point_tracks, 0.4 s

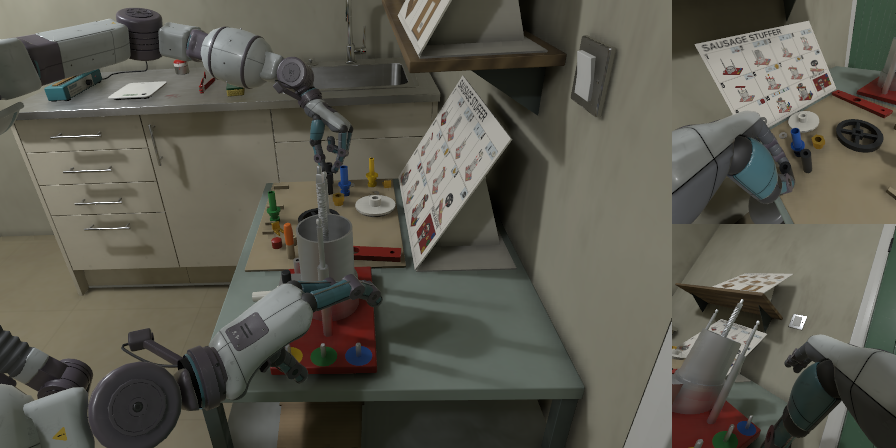R -8 142 641, 59 30 75, 60 -78 -16, 119, tips 21 -14 152, 30 130 154, 6 130 154. L -16 -151 1265, -6 98 21, -94 -13 32, 3, tips 21 -41 153, 24 -74 155, 9 -54 81. Base. Camera 1419, -6 -86 -51
0: (264.2, 317.0, 0.551)
1: (297.2, 370.8, 0.652)
2: (361.0, 291.0, 0.630)
3: (0.021, -0.014, 0.152)
4: (0.030, 0.130, 0.154)
5: (0.006, 0.130, 0.154)
10: (331.6, 116.7, 1.240)
11: (324.7, 164.0, 1.268)
12: (333.0, 164.7, 1.261)
13: (0.021, -0.041, 0.153)
14: (0.024, -0.074, 0.155)
15: (0.009, -0.054, 0.081)
base: (0.000, 0.000, 0.000)

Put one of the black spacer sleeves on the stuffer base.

0: (263.9, 317.0, 0.551)
1: (297.0, 370.8, 0.652)
2: (360.8, 290.9, 0.630)
5: (0.006, 0.130, 0.155)
10: (321.8, 99.3, 1.195)
11: (315.1, 148.7, 1.223)
12: (322.6, 149.4, 1.216)
13: (0.023, -0.057, 0.148)
14: (0.027, -0.058, 0.149)
15: (0.009, -0.055, 0.080)
